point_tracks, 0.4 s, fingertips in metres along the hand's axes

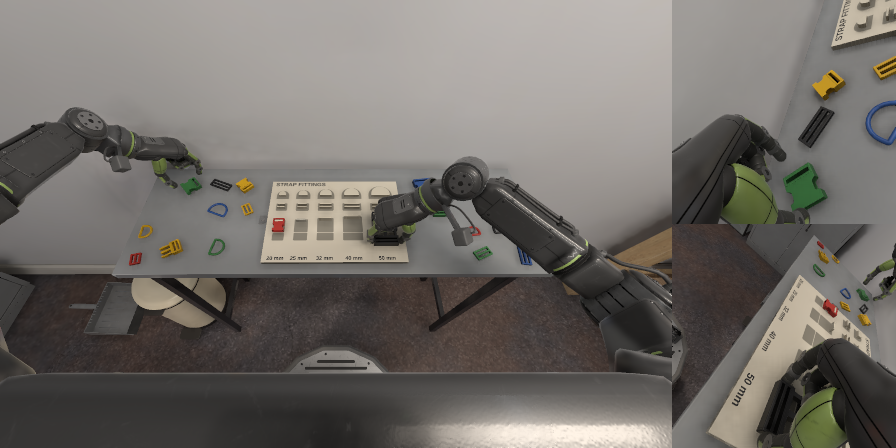R 117 35 621, -1 52 86, -100 0 -1, 35, tips 16 12 124, 15 80 125, 6 45 63, -10 43 56, -22 42 51. L -394 -123 707, 0 53 85, -74 57 -35, 35, tips 15 -12 124, 15 -81 125, 6 -44 74, -10 -40 66, -21 -39 59. Base. Head 0 57. Camera 569, 0 -54 -84
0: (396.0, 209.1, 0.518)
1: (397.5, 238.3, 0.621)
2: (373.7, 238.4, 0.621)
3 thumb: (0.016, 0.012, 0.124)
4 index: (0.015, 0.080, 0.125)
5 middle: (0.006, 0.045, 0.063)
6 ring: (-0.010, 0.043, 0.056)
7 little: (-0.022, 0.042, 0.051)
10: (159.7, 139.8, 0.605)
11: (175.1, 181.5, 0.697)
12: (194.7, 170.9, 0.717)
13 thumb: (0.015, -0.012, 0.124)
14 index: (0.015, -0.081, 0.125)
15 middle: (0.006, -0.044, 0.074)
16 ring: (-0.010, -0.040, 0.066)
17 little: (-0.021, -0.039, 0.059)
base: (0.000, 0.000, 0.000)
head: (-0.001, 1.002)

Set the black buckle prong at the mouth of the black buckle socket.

0: (395.2, 203.5, 0.525)
1: (393.9, 233.2, 0.628)
2: (376.2, 233.3, 0.628)
3 thumb: (0.016, 0.011, 0.124)
4 index: (0.015, 0.081, 0.125)
6 ring: (-0.010, 0.043, 0.055)
7 little: (-0.021, 0.042, 0.051)
13 thumb: (0.014, -0.012, 0.124)
17 little: (-0.021, -0.039, 0.060)
